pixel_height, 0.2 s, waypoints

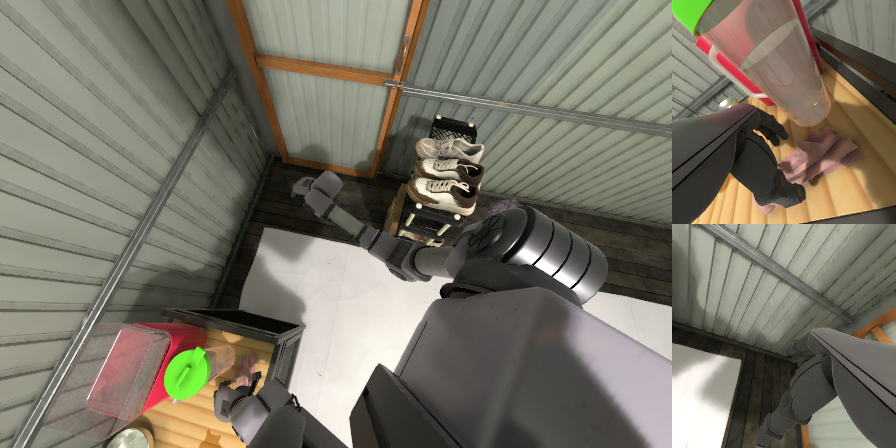R -120 794 407, 0 100 0, -82 0 57, 96, tips 15 -12 123, 26 105 124, 5 106 125, -16 106 122, -40 102 103. L -312 873 -230, 0 100 0, 100 0 -1, 66, tips 15 -6 124, 24 -88 126, 5 -88 125, -14 -87 122, -37 -88 109. Base. Head -55 69. Camera 912, 0 93 36, 100 0 0

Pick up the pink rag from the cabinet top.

R305200118 L242383016500501500501t500500500i500500500m500500500r500501500l500500500 B500500500
